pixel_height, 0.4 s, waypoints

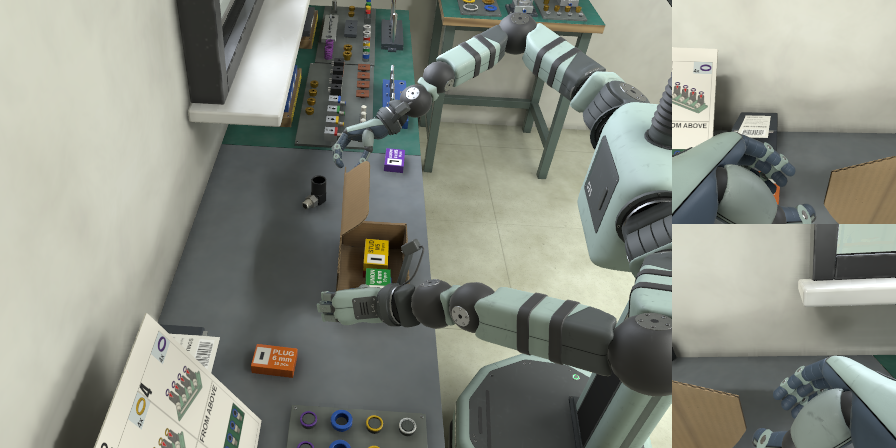R 51 773 1092, -29 63 -72, -92 1 38, 30, tips 12 18 104, 17 61 105, 3 61 105, -11 61 102. L 32 773 708, -22 64 74, 96 -1 29, 30, tips 13 -18 104, 17 -61 106, 3 -60 105, -11 -61 102. Base. Camera 936, 2 66 76, 100 -3 0

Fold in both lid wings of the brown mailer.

R347178164500502500501t500500500i500500500m500500500r500501500 L340269162500501500501t500501500i500500500m500500500r500500500 B500500500
